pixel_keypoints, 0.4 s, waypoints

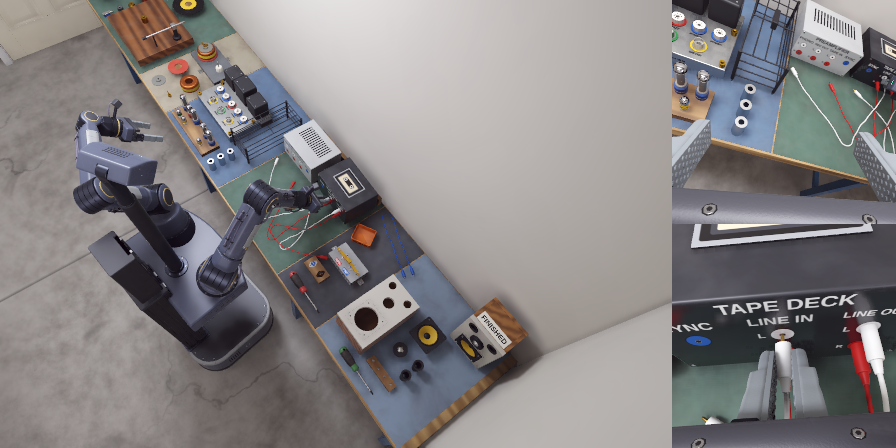R -50 -104 1949, 59 -4 81, 54 76 -36, 11. L -685 -344 1696, 69 -3 72, 63 52 -58, 110. Base. Camera 1779, 4 -45 -89

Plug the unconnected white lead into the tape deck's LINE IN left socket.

R473459502490458500491463503 L285356500 B500500500
